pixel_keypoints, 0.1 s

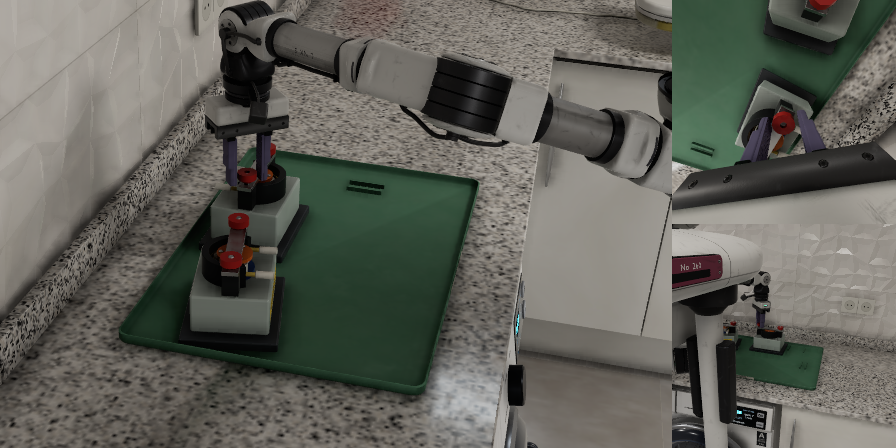R -131 -74 1640, -5 87 49, -89 19 -42, 37. Base. Camera 1762, 5 -87 -48

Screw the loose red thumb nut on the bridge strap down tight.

R411310499416423495403425504
